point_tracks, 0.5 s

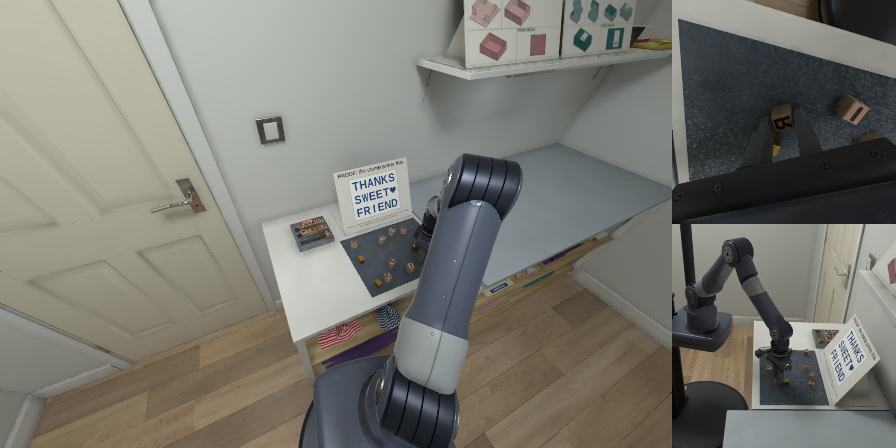R 321 111 845, 1 71 71, -59 58 -57, 26. Base. Camera 702, 0 -71 -70
0: (429.4, 230.7, 0.760)
1: (422.3, 248.5, 0.858)
2: (417.8, 256.4, 0.832)
base: (0.000, 0.000, 0.000)

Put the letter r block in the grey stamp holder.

0: (431.0, 225.6, 0.743)
1: (422.3, 246.5, 0.834)
2: (420.4, 250.0, 0.822)
